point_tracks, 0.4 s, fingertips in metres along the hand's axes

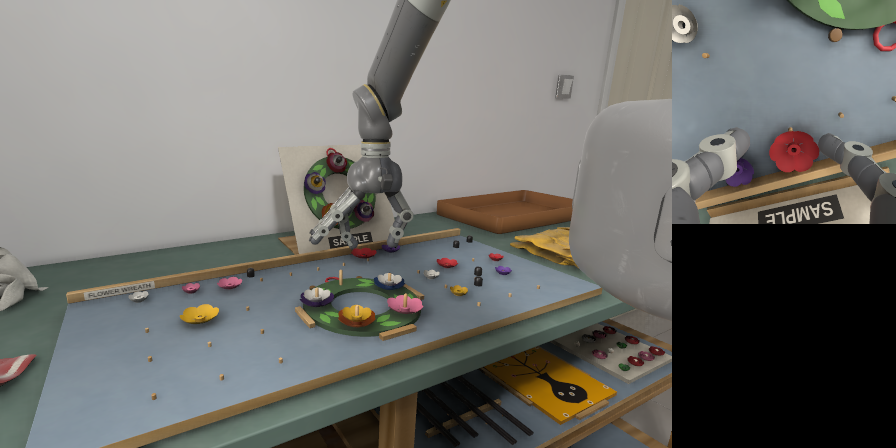R 79 31 852, 0 96 26, -99 2 -10, 63, tips 0 -44 176, 30 125 156, 0 43 178, -30 122 160. Base. Camera 327, 0 -96 -27
0: (373.6, 182.0, 0.821)
1: (390.8, 237.0, 0.856)
2: (352.7, 238.0, 0.848)
3 thumb: (0.000, -0.044, 0.176)
4 index: (0.030, 0.125, 0.156)
5 middle: (0.000, 0.043, 0.178)
6 ring: (-0.030, 0.122, 0.160)
base: (0.000, 0.000, 0.000)

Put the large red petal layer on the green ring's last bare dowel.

0: (368.1, 181.3, 0.838)
1: (385.1, 235.0, 0.876)
2: (347.8, 236.6, 0.863)
5 middle: (0.000, 0.043, 0.179)
6 ring: (-0.030, 0.126, 0.156)
